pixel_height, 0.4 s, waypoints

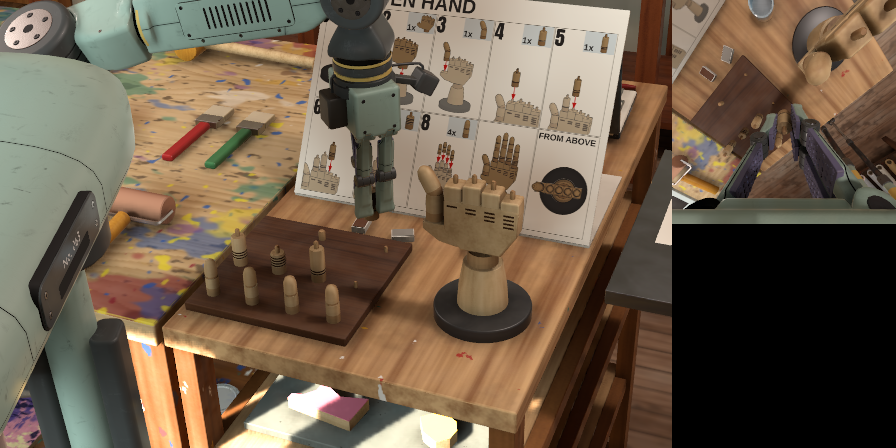R 0 646 1105, 0 100 0, 35 0 -94, 16. Base. Camera 799, -3 53 85, 100 6 0

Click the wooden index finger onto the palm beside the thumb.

R405159209501558500484 B500500500
